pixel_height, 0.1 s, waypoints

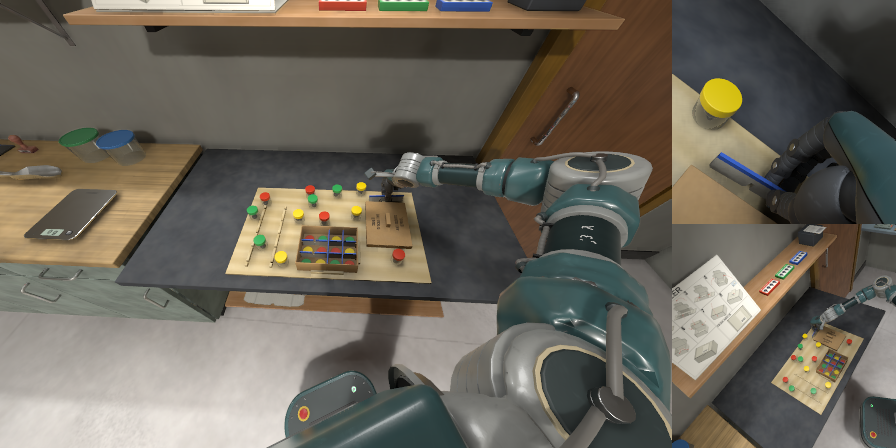R 180 570 572, 1 100 0, 0 0 100, 0, tips 15 40 125, 24 54 126, 6 54 125, -10 40 65, -21 39 59. Base. Head -21 52. Camera 607, 0 79 61, 100 0 0

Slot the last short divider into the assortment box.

R387188067500501501500t502522491i497489495m499490495r500500496l501500497 B500500500 E501500
